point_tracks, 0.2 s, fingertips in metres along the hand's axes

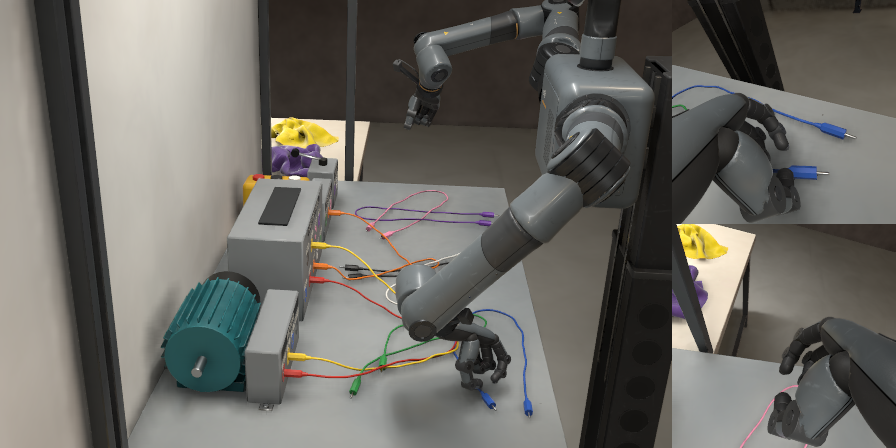R 194 -252 2185, -38 85 36, 38 -21 90, 10, tips 17 28 108, 26 64 109, 6 44 75, -13 40 67. L 258 278 1421, 19 98 8, -73 19 -66, 10, tips 17 -28 108, 26 -64 109, 6 -44 75, -13 -40 66. Base. Camera 847, 1 -92 -40
0: (427.2, 86.6, 2.142)
1: (406.5, 128.5, 2.172)
2: (409.9, 127.3, 2.198)
3 thumb: (0.017, 0.028, 0.108)
4 index: (0.026, 0.064, 0.109)
5 middle: (0.006, 0.044, 0.075)
6 ring: (-0.013, 0.040, 0.067)
10: (472.5, 317.0, 1.411)
11: (479.4, 387.3, 1.411)
12: (489.8, 381.8, 1.430)
13 thumb: (0.017, -0.028, 0.108)
14 index: (0.026, -0.064, 0.109)
15 middle: (0.006, -0.044, 0.075)
16 ring: (-0.013, -0.040, 0.066)
base: (0.000, 0.000, 0.000)

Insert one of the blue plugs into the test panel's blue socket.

0: (427.1, 86.6, 2.142)
1: (406.4, 128.5, 2.171)
2: (409.8, 127.3, 2.198)
6 ring: (-0.013, 0.041, 0.066)
10: (473.0, 327.4, 1.414)
11: (479.7, 397.8, 1.413)
12: (490.3, 392.2, 1.432)
15 middle: (0.006, -0.044, 0.074)
